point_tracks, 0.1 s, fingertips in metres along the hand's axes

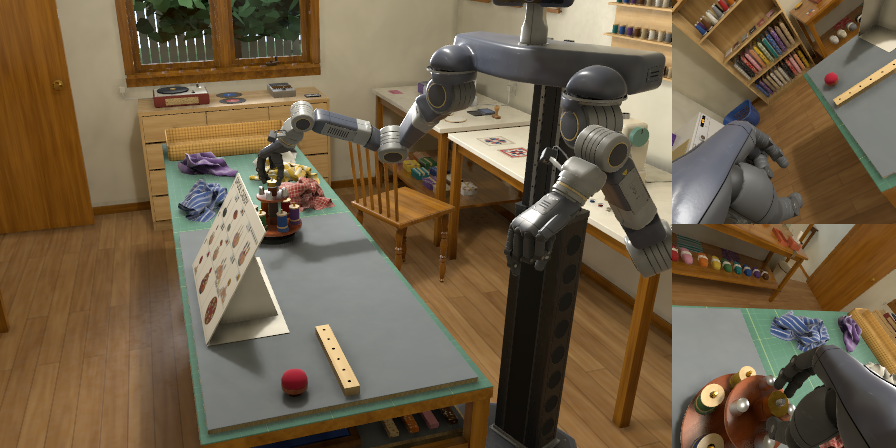R -194 -133 1957, 2 92 40, -82 -22 53, 30, tips 14 23 124, 24 69 125, 6 67 125, -10 41 56, -22 41 51. L 340 75 1148, 2 92 39, 94 -15 32, 19, tips 15 -23 124, 15 -70 125, 7 -43 74, -10 -40 66, -21 -39 59. Base. Camera 841, -2 -92 -39
0: (268.7, 140.7, 1.909)
1: (277.3, 180.6, 1.943)
2: (264.6, 177.6, 1.970)
3 thumb: (0.014, 0.023, 0.124)
4 index: (0.024, 0.069, 0.125)
5 middle: (0.006, 0.067, 0.125)
6 ring: (-0.010, 0.041, 0.056)
7 little: (-0.022, 0.041, 0.051)
10: (533.9, 201.9, 1.101)
11: (536.1, 263.1, 1.154)
12: (517.7, 266.9, 1.142)
13 thumb: (0.015, -0.023, 0.124)
14 index: (0.015, -0.070, 0.125)
15 middle: (0.007, -0.043, 0.074)
16 ring: (-0.010, -0.040, 0.066)
17 little: (-0.021, -0.039, 0.059)
base: (0.000, 0.000, 0.000)

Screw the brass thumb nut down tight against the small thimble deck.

0: (268.9, 140.8, 1.909)
1: (280.1, 179.7, 1.951)
2: (262.2, 178.7, 1.962)
3 thumb: (0.014, 0.021, 0.124)
4 index: (0.024, 0.071, 0.125)
5 middle: (0.006, 0.072, 0.125)
6 ring: (-0.010, 0.040, 0.059)
7 little: (-0.021, 0.040, 0.054)
10: (534.1, 201.8, 1.101)
11: (536.3, 263.1, 1.154)
12: (517.7, 266.9, 1.142)
14 index: (0.015, -0.071, 0.125)
15 middle: (0.007, -0.043, 0.075)
